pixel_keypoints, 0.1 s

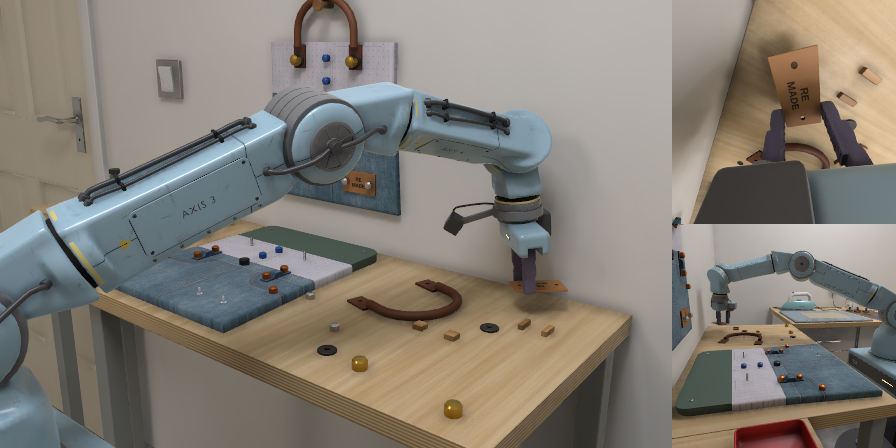R 271 75 1004, 11 95 27, 3 27 -96, 37. Camera 393, -1 -96 -27

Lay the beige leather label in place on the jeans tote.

R659445493660560478665566513
